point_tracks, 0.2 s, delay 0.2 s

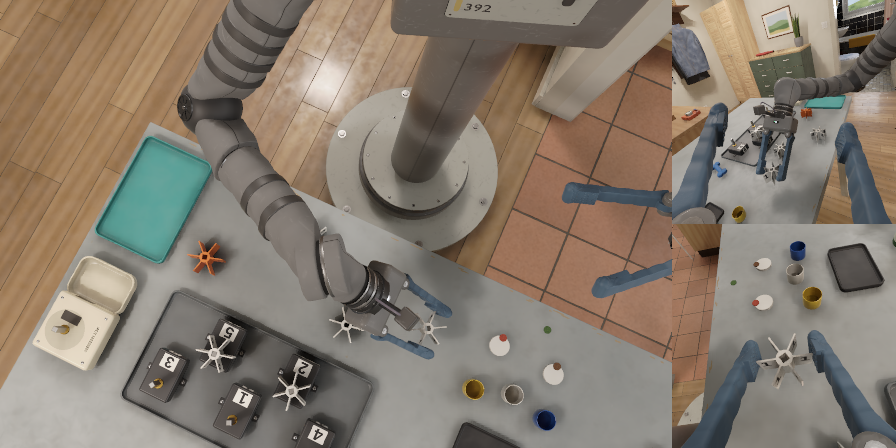R 152 170 942, 68 45 59, -43 88 -18, 55. L 310 16 726, -99 9 7, -3 -82 57, 124. Camera 1023, 0 -19 -98
0: (382.9, 301.4, 0.872)
1: (439.3, 307.6, 0.949)
2: (420.4, 350.7, 0.936)
10: (687.3, 227.6, 0.717)
11: (571.2, 190.3, 0.767)
12: (603.9, 287.8, 0.684)

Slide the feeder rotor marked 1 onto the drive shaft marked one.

0: (321.1, 328.2, 0.815)
1: (384.5, 338.2, 0.890)
2: (366.9, 375.1, 0.880)
10: (687.2, 227.7, 0.717)
11: (571.1, 190.3, 0.767)
12: (603.8, 287.8, 0.684)
